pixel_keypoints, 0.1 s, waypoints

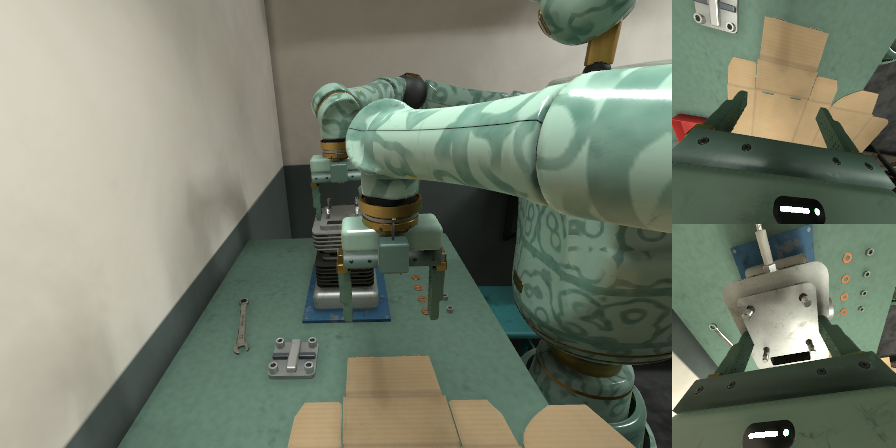R 14 -24 741, 7 92 38, 100 -5 -6, 88. L 70 108 450, 6 92 38, 100 -4 -7, 97. Base. Camera 458, -6 -92 -38

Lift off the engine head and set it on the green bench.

R501352468480444468528440470 L554495497600622499509626498 B500500500
